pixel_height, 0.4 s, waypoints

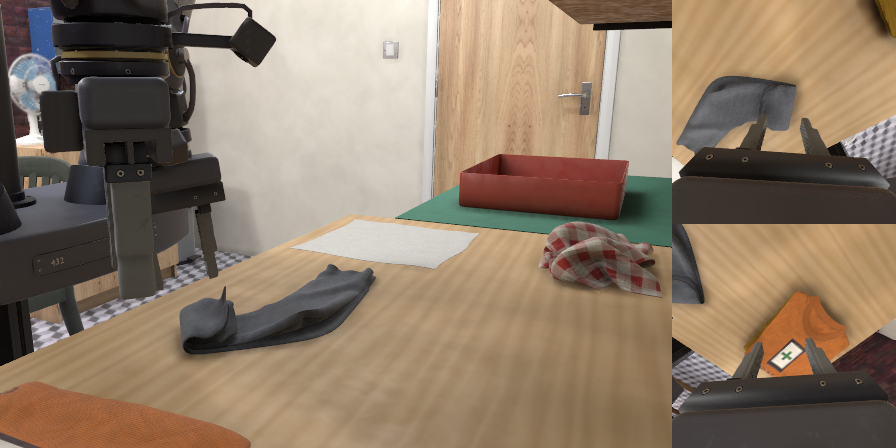R -137 119 399, 0 100 0, 39 0 -92, 60. L -165 202 646, 13 99 4, -94 14 -33, 48. Base. Camera 281, 0 22 97, 100 0 0

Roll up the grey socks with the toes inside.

R130262163 L195319022501505500500
